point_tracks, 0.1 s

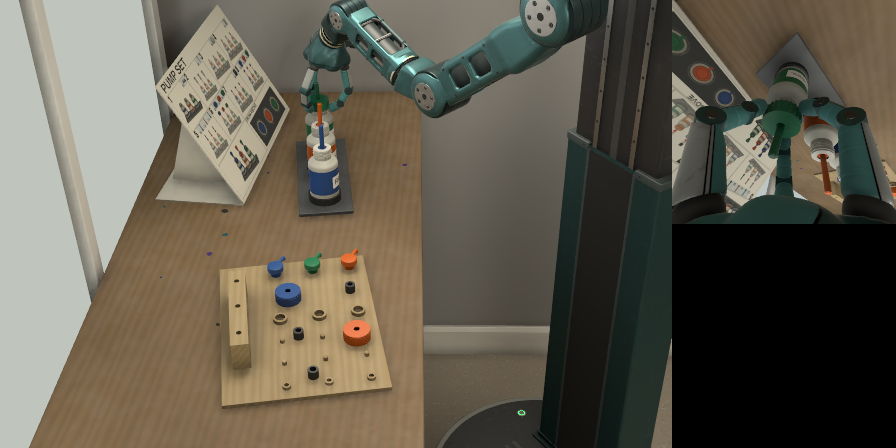R -36 -261 2102, -16 82 55, 37 56 -74, 43, tips 0 -31 152, 25 14 152, -26 15 152. Base. Camera 1094, -5 -83 -56
0: (326.9, 49.9, 2.036)
1: (313.1, 94.6, 2.125)
2: (323.7, 108.4, 2.078)
3: (0.000, -0.031, 0.152)
4: (0.025, 0.014, 0.152)
5: (-0.026, 0.015, 0.152)
base: (0.000, 0.000, 0.000)

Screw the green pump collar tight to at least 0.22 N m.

0: (325.4, 52.6, 2.026)
1: (319.4, 96.2, 2.119)
2: (316.6, 107.1, 2.084)
3: (0.000, -0.014, 0.145)
4: (0.003, 0.002, 0.141)
5: (-0.004, 0.002, 0.141)
